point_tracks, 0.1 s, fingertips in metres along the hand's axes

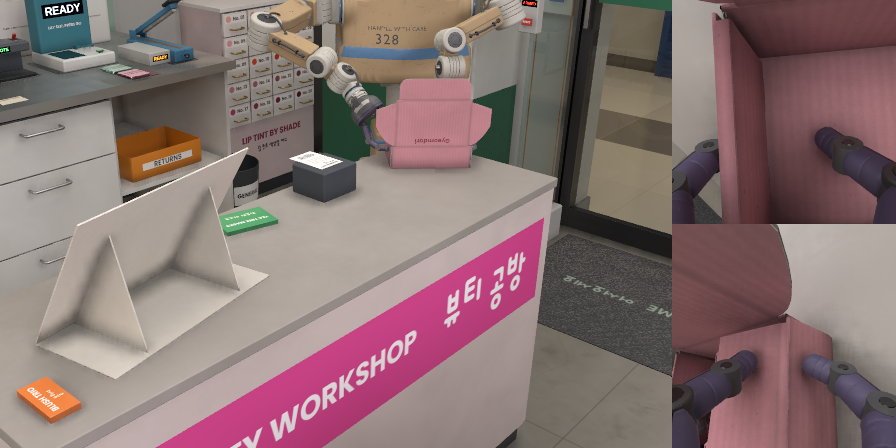R 148 -223 2202, 56 78 -28, -73 63 26, 32, tips 0 -27 147, 0 21 147. L 336 -199 2257, 8 100 4, -100 8 2, 46, tips 0 30 146, 0 -32 147. Base. Camera 775, 0 -91 -41
0: (364.4, 107.9, 2.236)
1: (397.0, 134.3, 2.195)
2: (382.7, 146.8, 2.209)
3 thumb: (0.000, -0.027, 0.147)
4 index: (0.000, 0.021, 0.147)
10: (452.9, 107.9, 2.252)
11: (444.4, 152.3, 2.258)
12: (468.1, 150.3, 2.257)
13 thumb: (0.000, 0.030, 0.146)
14 index: (0.000, -0.032, 0.147)
base: (0.000, 0.000, 0.000)

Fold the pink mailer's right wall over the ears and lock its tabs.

0: (368.4, 107.3, 2.237)
1: (397.9, 137.5, 2.199)
2: (382.6, 147.9, 2.211)
3 thumb: (0.000, -0.025, 0.146)
10: (452.3, 110.1, 2.256)
11: (443.7, 154.6, 2.262)
12: (468.7, 152.1, 2.260)
13 thumb: (0.000, 0.037, 0.147)
14 index: (0.000, -0.030, 0.146)
